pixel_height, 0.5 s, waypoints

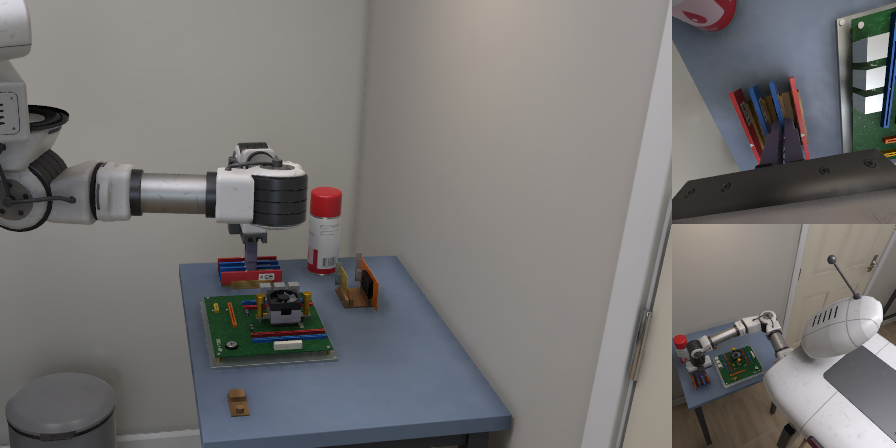R -130 691 1516, 0 100 0, 23 0 -97, 4. Base. Camera 725, 2 36 93, 100 -6 0

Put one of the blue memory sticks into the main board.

R250253063500500500496 B500500500
